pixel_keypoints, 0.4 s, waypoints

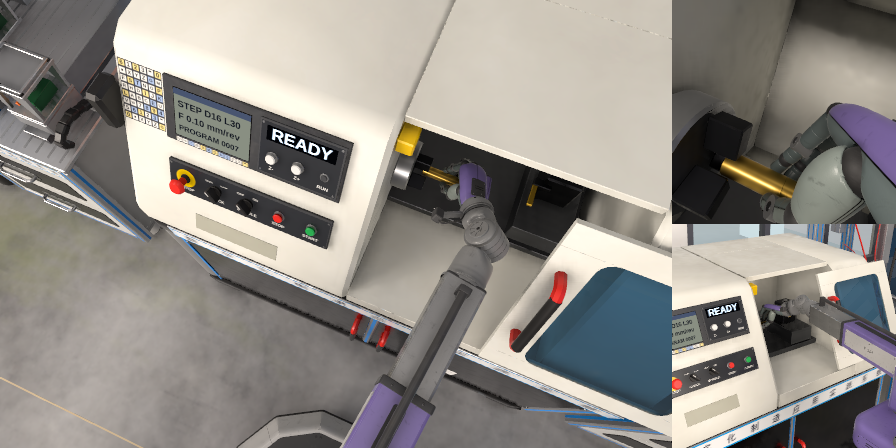R 249 -105 1092, -27 -13 95, 33 -94 -4, 18, tips 15 29 122, 21 62 123, 4 62 122, -13 60 120, -27 60 108. Camera 1169, 0 -34 -94

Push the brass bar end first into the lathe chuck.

R635429502604434501607419502t504525490i500489497m500494498r500499500l500500500
